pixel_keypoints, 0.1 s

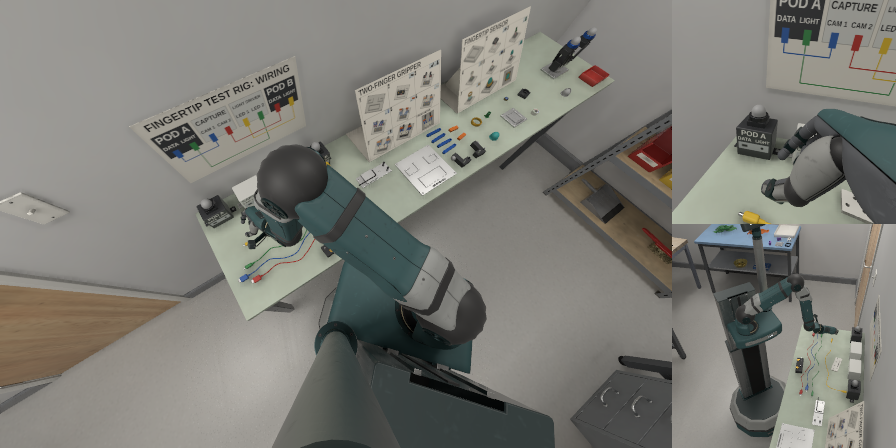R -311 11 814, -60 41 69, -40 -90 19, 18, tips 15 24 125, 16 70 125, 6 43 74. Base. Camera 894, 0 -36 -93

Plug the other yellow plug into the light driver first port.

R422480501411511501408496501t500500500i500501500m500500500 B516500526
